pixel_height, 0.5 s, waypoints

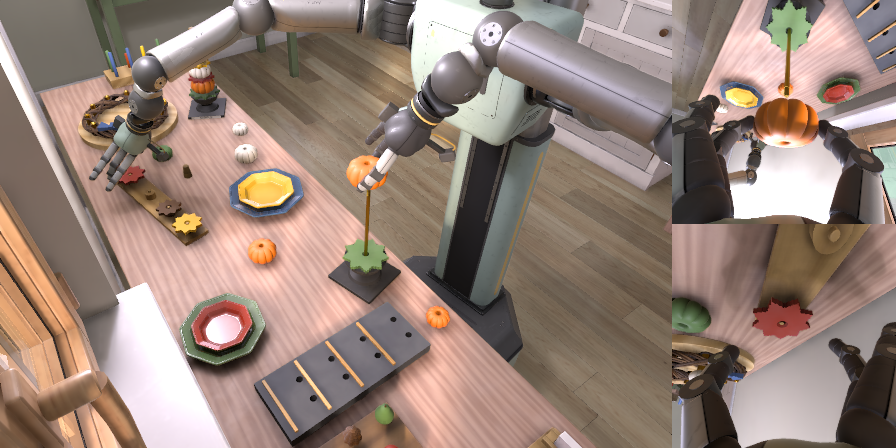R -558 759 1061, -51 84 19, -33 1 -94, 106, tips 0 -63 145, 23 103 129, 0 61 147, -23 103 129. L 60 543 730, -51 84 16, -29 0 -96, 68, tips 0 46 145, 23 -78 145, 0 -40 147, -23 -78 145. Base. Camera 839, -1 68 73, 100 1 0

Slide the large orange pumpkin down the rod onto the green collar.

R129171046500500500488t500506500i500500500m500494500r500500500 L371181269500500500485t500490499i500500500m500515498r500500500 B500500500
